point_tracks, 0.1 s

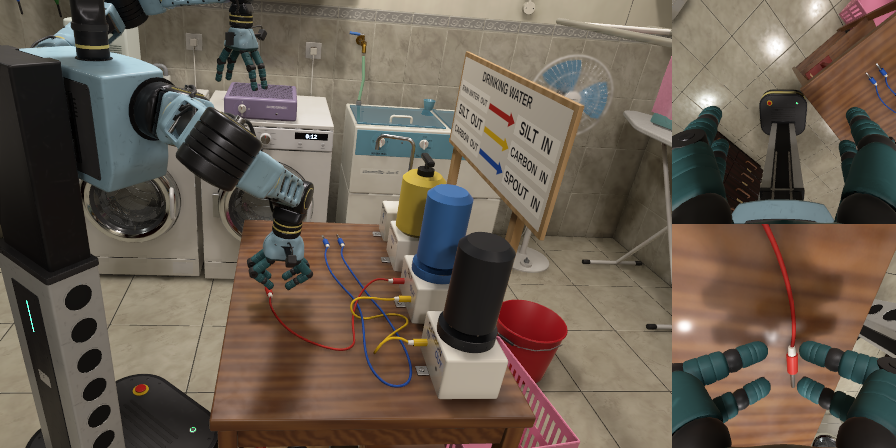R -128 136 1086, -19 89 42, -95 -6 -31, 24, tips 19 -20 109, 19 20 109, -19 19 109, -19 -20 109. L -252 -382 1338, -8 89 45, 81 32 -49, 112, tips 19 66 131, 19 -66 131, -19 -66 131, -19 66 131. Base. Camera 652, 8 -89 -45
0: (284.2, 237.4, 1.036)
1: (285.7, 286.4, 1.093)
2: (265.8, 286.0, 1.079)
3: (0.019, -0.020, 0.109)
4: (0.019, 0.020, 0.109)
5: (-0.019, 0.019, 0.109)
6: (-0.019, -0.020, 0.109)
10: (240.2, 31.6, 1.285)
11: (258.4, 84.1, 1.306)
12: (222.7, 75.1, 1.370)
13: (0.019, 0.066, 0.131)
14: (0.019, -0.066, 0.131)
15: (-0.019, -0.066, 0.131)
16: (-0.019, 0.066, 0.131)
base: (0.000, 0.000, 0.000)

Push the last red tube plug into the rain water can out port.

0: (278.3, 239.6, 1.039)
1: (279.6, 288.2, 1.096)
2: (260.0, 288.3, 1.080)
10: (240.1, 31.5, 1.284)
11: (258.4, 84.0, 1.306)
12: (222.6, 75.0, 1.370)
